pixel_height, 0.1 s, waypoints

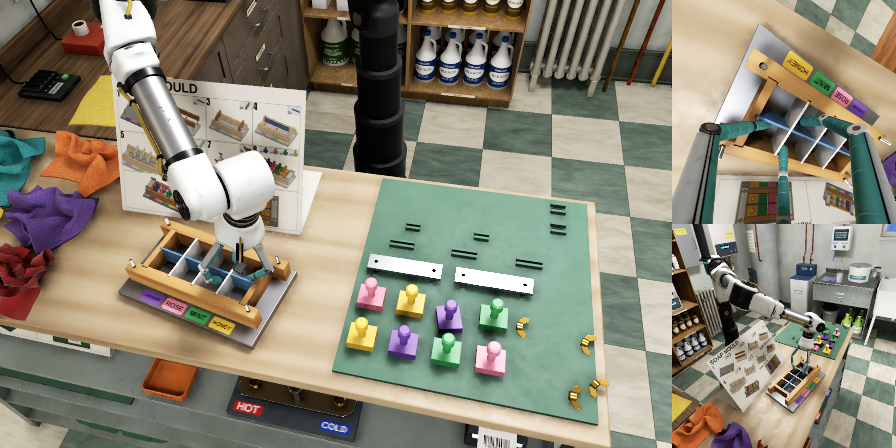R -249 860 613, -26 96 12, -87 -28 40, 49, tips 0 -27 199, 29 18 199, -27 14 200. Base. Camera 914, -5 76 64, 100 6 0

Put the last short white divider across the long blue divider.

R236271052501501501517t500484502i500500500m495510499 B500500500
